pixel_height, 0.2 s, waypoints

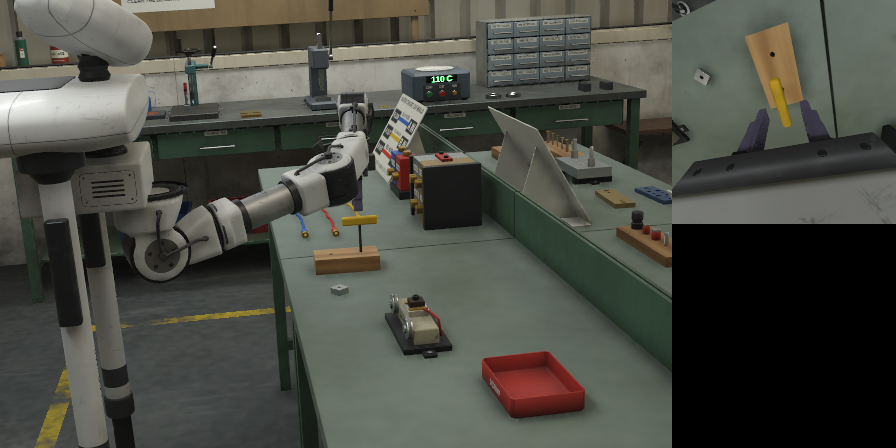R 21 522 2061, 0 100 0, -5 0 100, 45. Base. Camera 675, -1 27 96, 100 5 0

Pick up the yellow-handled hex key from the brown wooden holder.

R358213127500498500490 B500500500
